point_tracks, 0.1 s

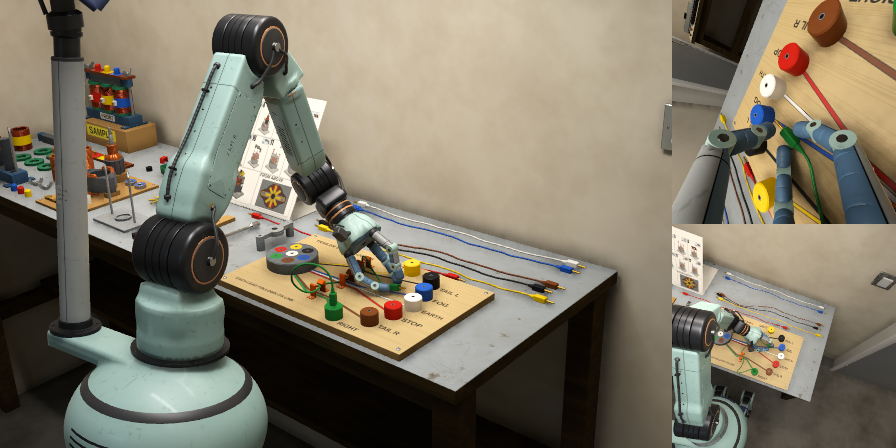R 109 107 1676, 60 76 -23, -44 56 70, 24, tips 0 -20 146, 18 10 147, -18 10 147. Base. Camera 782, -5 -92 -38
0: (353.5, 230.8, 1.703)
1: (396.9, 272.4, 1.660)
2: (385.8, 284.2, 1.691)
3: (0.000, -0.020, 0.146)
4: (0.018, 0.010, 0.147)
5: (-0.018, 0.010, 0.147)
base: (0.000, 0.000, 0.000)

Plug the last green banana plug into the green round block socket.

0: (353.6, 232.7, 1.705)
1: (397.0, 274.3, 1.662)
2: (385.8, 286.0, 1.693)
4: (0.018, 0.010, 0.146)
